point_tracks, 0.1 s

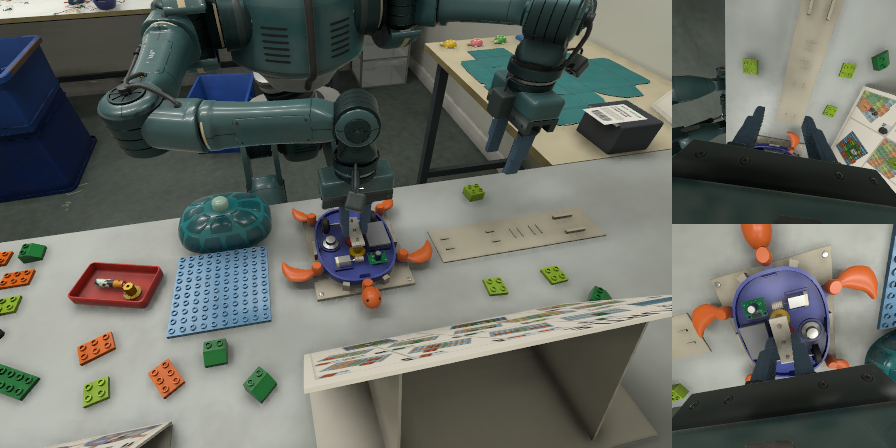R 32 5 635, 2 70 71, -98 15 -11, 21. L 274 -114 599, 1 70 71, 18 70 -69, 53. Base. Camera 1316, -2 -71 -71
0: (354.4, 170.5, 0.550)
1: (364.8, 224.1, 0.637)
2: (341.9, 227.6, 0.633)
10: (527.8, 83.1, 0.514)
11: (512.8, 167.3, 0.574)
12: (490.7, 142.1, 0.624)
base: (0.000, 0.000, 0.000)

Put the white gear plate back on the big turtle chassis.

0: (354.4, 172.6, 0.553)
1: (368.5, 225.1, 0.641)
2: (338.0, 229.7, 0.635)
